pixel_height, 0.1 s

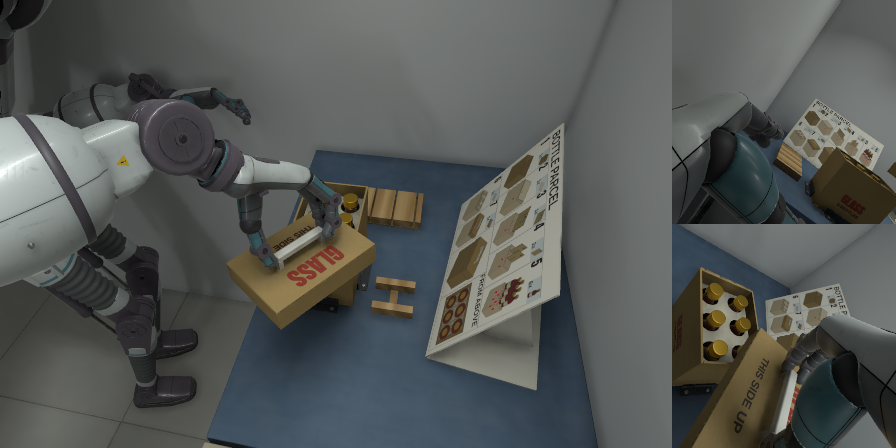R -78 510 461, 20 95 -24, 77 0 64, 80, tips 21 10 153, 30 113 155, 5 107 154. L -312 631 946, 47 28 -84, -88 24 -41, 119, tips 21 13 152, 30 -130 154, 6 -130 154. Camera 776, -2 72 70, 100 3 0

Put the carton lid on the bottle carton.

R301221271501480501486t501513499i499489500m501498500 L216128144
